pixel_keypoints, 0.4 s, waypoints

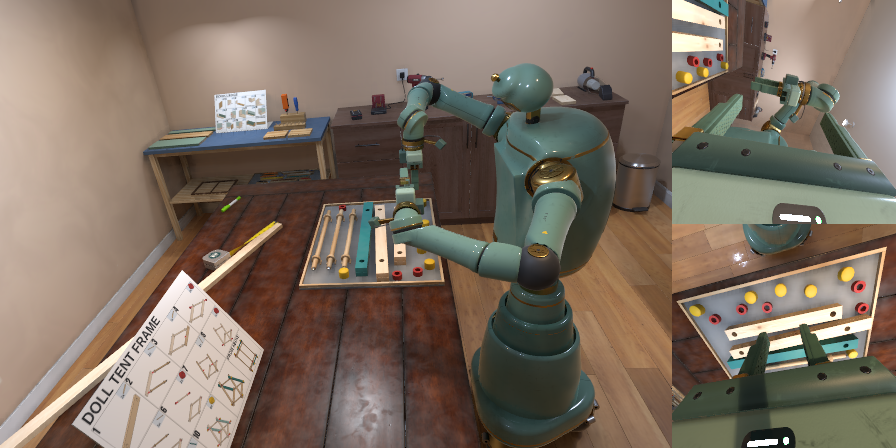R 256 -132 1439, 12 87 48, -11 49 -86, 43. L 191 -91 1233, 10 -50 86, -13 -86 -49, 110. Base. Camera 825, -12 -87 -48

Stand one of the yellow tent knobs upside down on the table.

R588447549588489545589502547 L569481500 B500500500
